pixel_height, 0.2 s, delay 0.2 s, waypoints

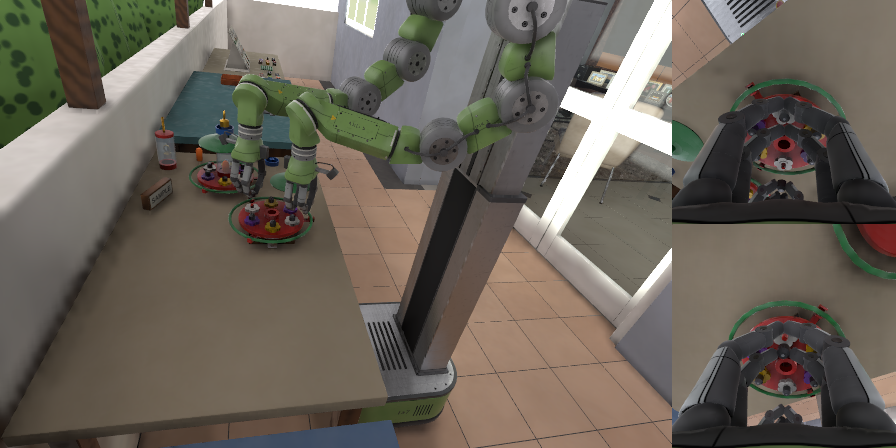R -178 500 896, -3 100 -6, 34 7 94, 0, tips 18 -6 146, 18 7 146, -18 13 146, -18 -15 147. L -29 500 839, 2 100 7, -34 7 -94, 0, tips 18 6 146, 18 -7 146, -18 -5 146, -18 7 146. Base. Camera 611, 7 54 84, 99 -13 0

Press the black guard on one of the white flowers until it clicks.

R246189110501500499500t500502499i500496498m500493498r500507497 L299206110500500499500t500498499i500504498m500502499r500496498 B500500500
